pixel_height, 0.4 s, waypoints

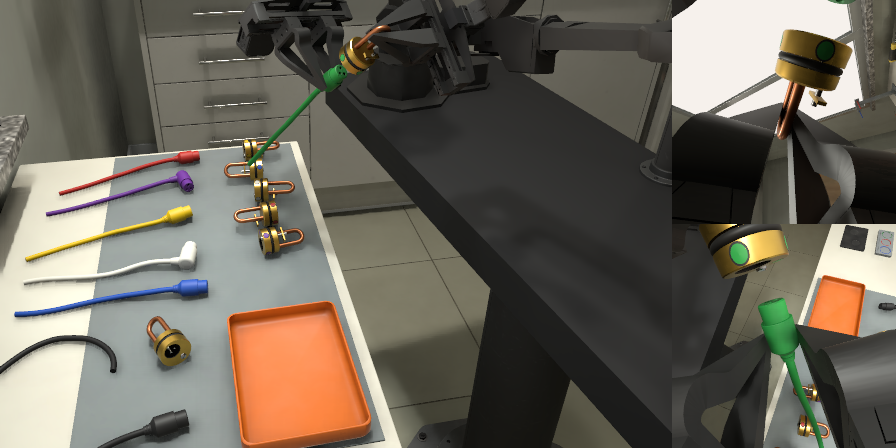R -10 304 766, 39 68 -62, -75 -17 -65, 21. L 49 229 723, -76 -20 -62, 34 69 -64, 6. Camera 566, 0 56 83, 100 -1 0

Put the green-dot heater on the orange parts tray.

R327067279500491498495 L378031337500500500495
